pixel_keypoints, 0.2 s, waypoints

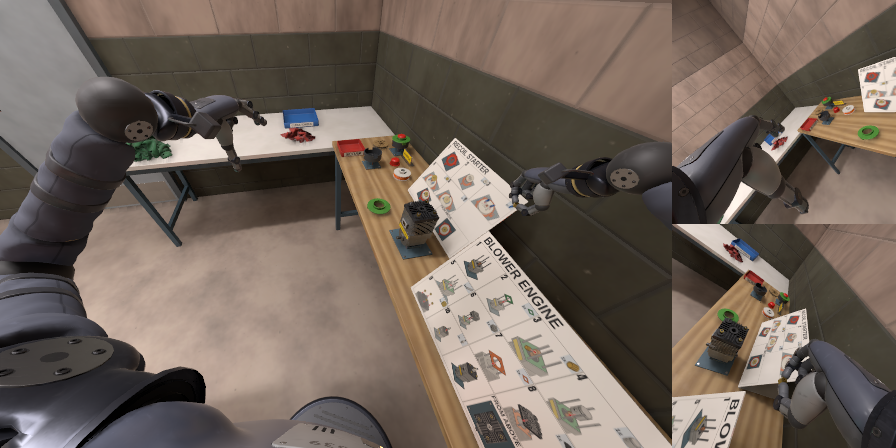R 431 -41 537, 0 62 79, 3 -79 61, 1, tips 17 35 106, 19 55 108, 6 45 62, -10 43 56, -22 42 51. L -189 -175 483, 17 29 94, -32 92 -23, 96, tips 15 13 123, 24 -106 124, 6 -106 126, -10 -40 66, -22 -39 60. Base. Camera 1555, 0 -69 -73

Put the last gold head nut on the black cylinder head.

R713408503677473507674466499t501504499i501496498m500499501r500499500l501500500 L373309497t500500500i500500500m500500500r500500499l501500500 B500500500
